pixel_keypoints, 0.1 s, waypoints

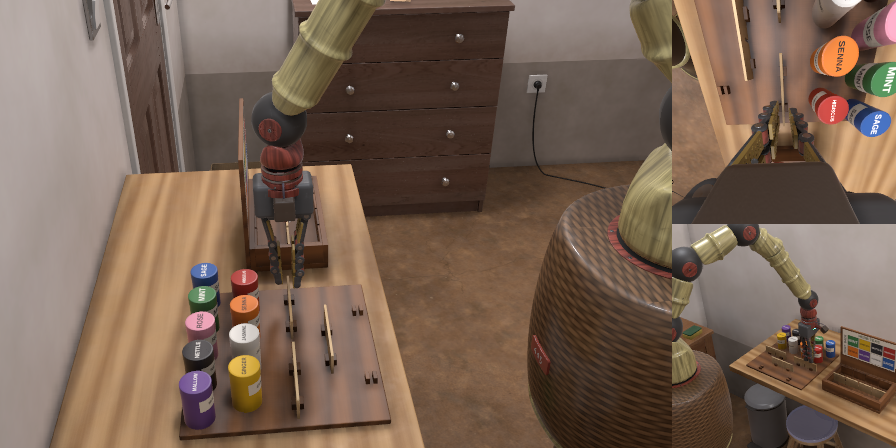R -82 80 1222, 1 84 53, -99 6 -9, 16. Base. Camera 809, 0 -84 -54

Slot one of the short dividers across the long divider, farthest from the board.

R449494508462583508441584508 B500499500
